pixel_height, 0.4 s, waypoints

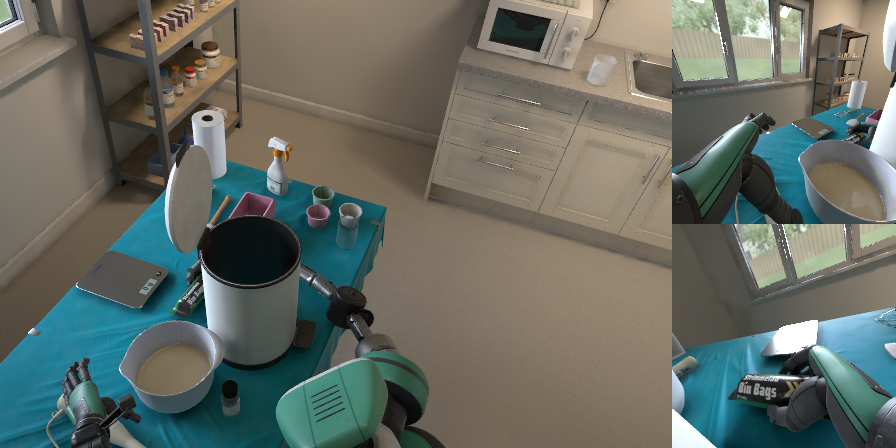R -290 1298 1094, -41 52 -75, -91 -16 39, 43, tips 15 15 124, 20 73 125, 3 74 125, -13 69 122, -27 89 109. L -375 1105 637, 20 74 64, 77 28 -57, 96, tips 15 36 106, 21 -130 107, 4 -131 108, -13 -131 105, -31 -125 83. Camera 1336, 6 68 73, 100 -9 0

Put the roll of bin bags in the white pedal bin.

R237250117522538499485t501522496i500487497m501493498r500497499l500501500 L113388231t500500500i499499499m500500500r499499499l500500500
